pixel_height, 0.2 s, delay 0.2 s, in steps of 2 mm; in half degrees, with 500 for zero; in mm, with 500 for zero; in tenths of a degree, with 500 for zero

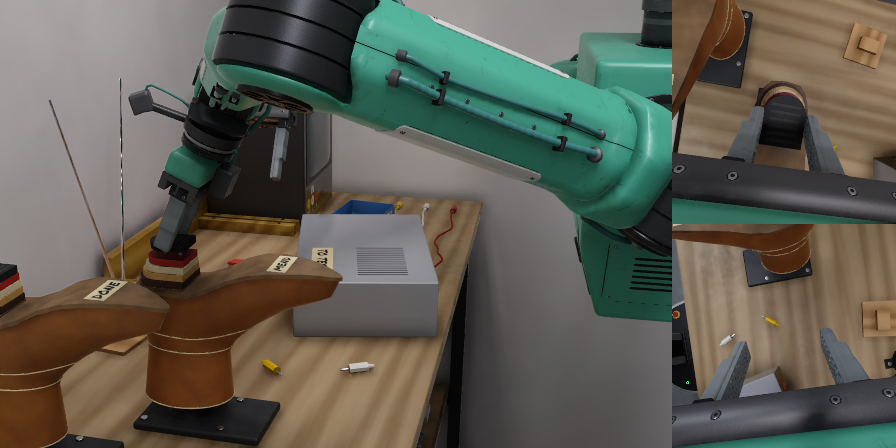R -125 305 1193, -11 88 -46, -97 0 24, 69. L -202 335 995, -40 91 10, 23 -1 97, 40. Base. Camera 1391, 0 31 95, 100 0 0

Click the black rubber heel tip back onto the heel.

R248169543 L172241523500500500490 B500500500
